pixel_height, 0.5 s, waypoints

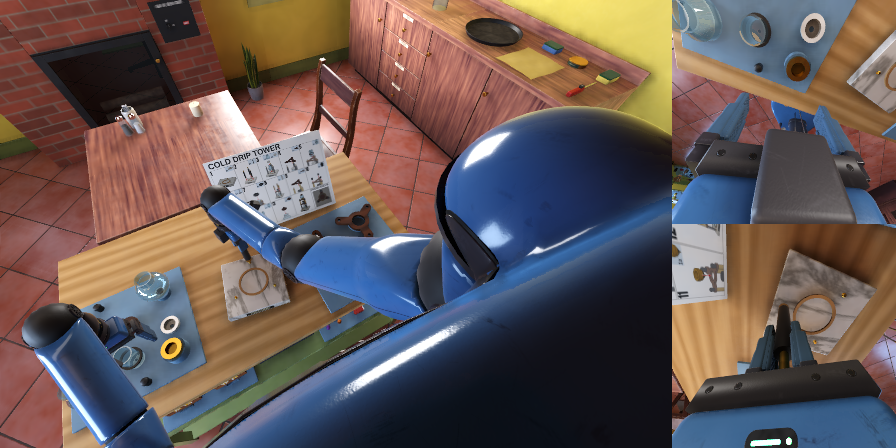R -303 804 457, 0 100 -1, 76 0 -65, 21. L -490 742 134, 0 100 0, 77 0 64, 94. Base. Head -40 56. Camera 964, 0 83 55, 100 0 0

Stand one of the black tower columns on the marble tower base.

R240245149500500500479 L129349222 B500500500
